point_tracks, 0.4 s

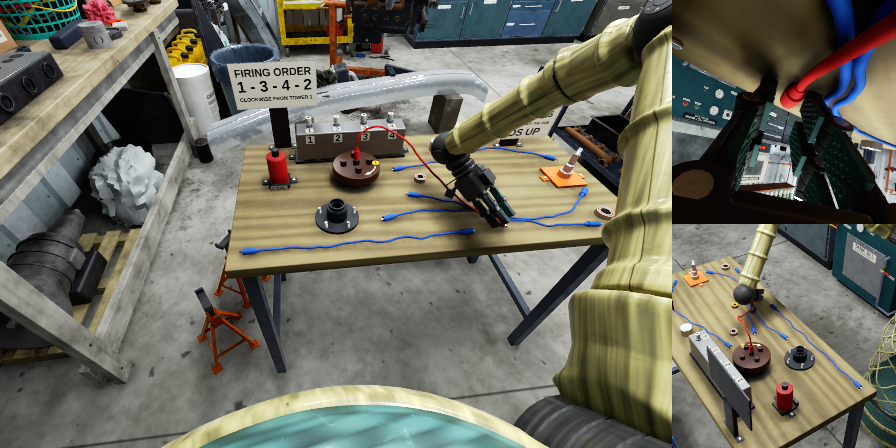R 441 -21 838, 62 78 3, 66 -54 52, 24. Base. Camera 619, 0 -69 -72
0: (472.1, 179.9, 0.834)
1: (496.1, 219.5, 0.826)
2: (502.4, 210.8, 0.849)
base: (0.000, 0.000, 0.000)

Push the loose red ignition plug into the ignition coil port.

0: (472.0, 180.7, 0.836)
1: (497.7, 217.7, 0.834)
2: (500.5, 213.8, 0.845)
